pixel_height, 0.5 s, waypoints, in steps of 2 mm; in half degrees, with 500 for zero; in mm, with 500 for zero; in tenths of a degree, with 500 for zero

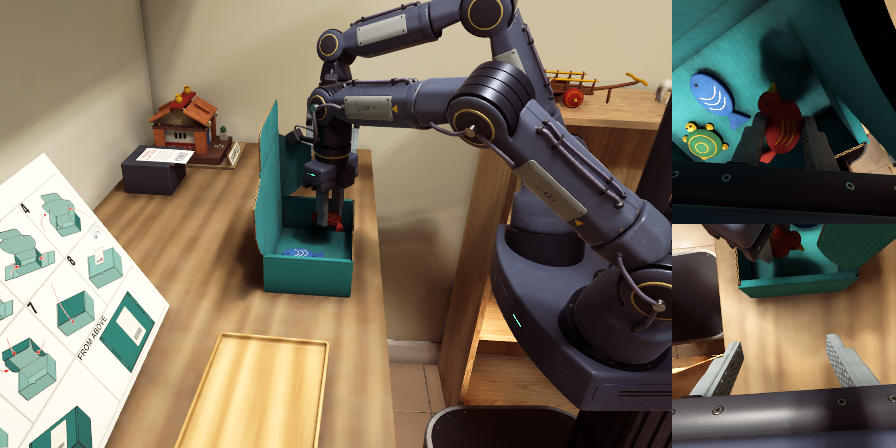R 12 428 1059, -1 93 -38, -100 0 3, 80. L 13 496 920, 1 100 0, 62 0 78, 33. Base. Camera 1393, 3 49 87, 100 -5 0

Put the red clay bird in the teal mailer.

R330156483500501500500 L327237423501500500497 B500500500
